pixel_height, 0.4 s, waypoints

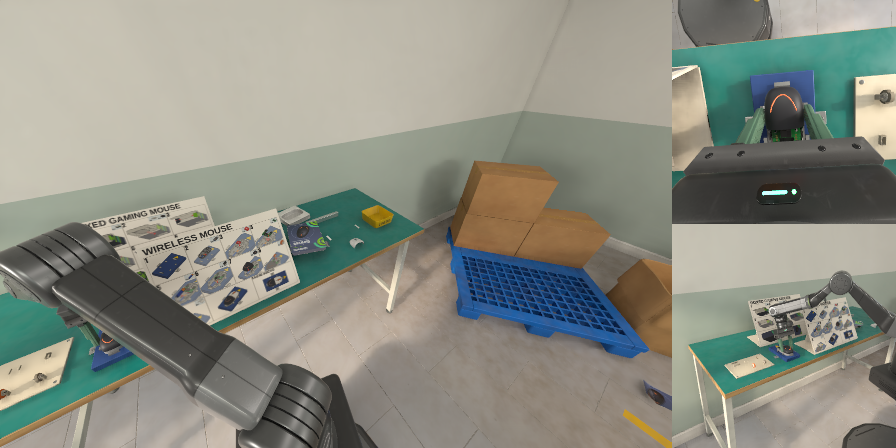R -656 639 358, 19 94 -28, -83 0 -56, 56. Base. Head -20 34. Camera 687, 0 57 82, 100 0 0

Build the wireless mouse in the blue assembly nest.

R110333049500500500515 B500500500
